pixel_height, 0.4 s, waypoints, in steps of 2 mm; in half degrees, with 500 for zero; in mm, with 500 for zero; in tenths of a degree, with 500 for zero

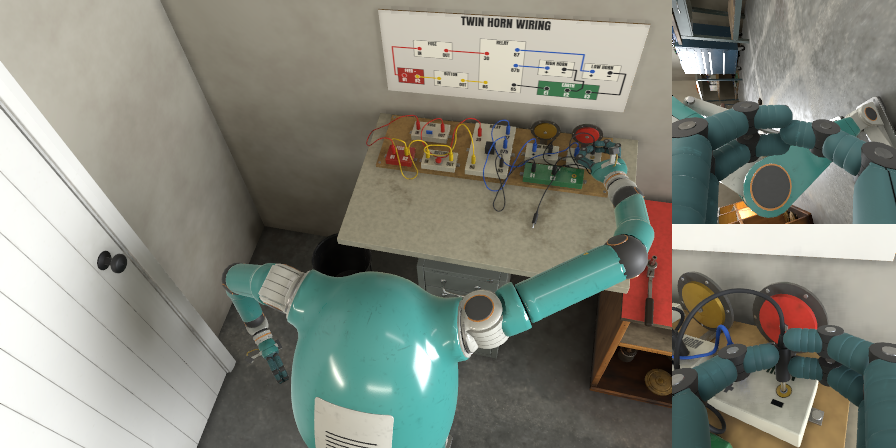R 499 1412 1159, -11 20 97, 99 -2 12, 4, tips 0 -12 129, 12 8 130, -12 10 131. L -477 1885 702, 40 38 -83, -21 92 32, 0, tips 0 6 129, 12 -3 130, -12 -3 130. Base. Camera 2340, -13 82 56, 99 16 0

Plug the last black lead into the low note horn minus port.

R593148463500500500496t500503499i500495496m500497499 L284381228i500500500m500500500 B500500500
